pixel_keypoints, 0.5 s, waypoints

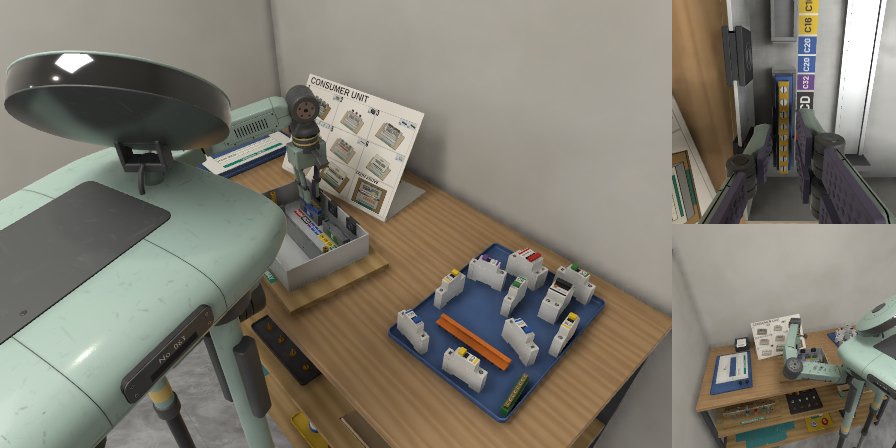R -66 -83 1258, 4 77 63, -84 37 -39, 18. Base. Camera 829, -4 -78 -63

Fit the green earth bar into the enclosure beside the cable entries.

R495403426509462430485471429 B500500500
